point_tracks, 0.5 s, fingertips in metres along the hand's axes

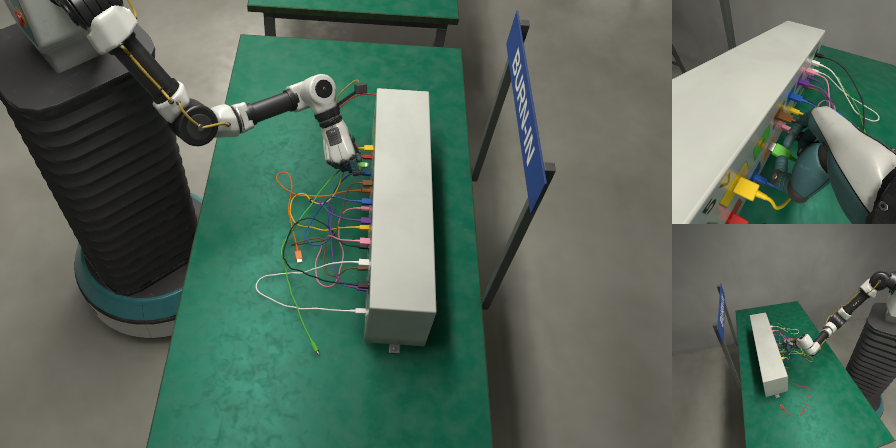R 61 -144 1614, 45 51 74, 3 82 -58, 5, tips 18 33 107, 18 59 107, 6 46 62, -10 43 55, -22 42 50. Base. Camera 1344, 3 -57 -82
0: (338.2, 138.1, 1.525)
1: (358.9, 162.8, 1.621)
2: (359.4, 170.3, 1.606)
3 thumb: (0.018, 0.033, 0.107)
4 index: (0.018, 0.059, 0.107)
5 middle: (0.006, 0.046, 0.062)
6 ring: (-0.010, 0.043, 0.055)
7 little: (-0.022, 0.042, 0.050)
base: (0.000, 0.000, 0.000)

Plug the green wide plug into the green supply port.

0: (340.6, 138.4, 1.525)
1: (362.4, 163.3, 1.619)
2: (363.0, 169.3, 1.607)
3 thumb: (0.019, 0.042, 0.102)
4 index: (0.020, 0.050, 0.102)
7 little: (-0.022, 0.042, 0.051)
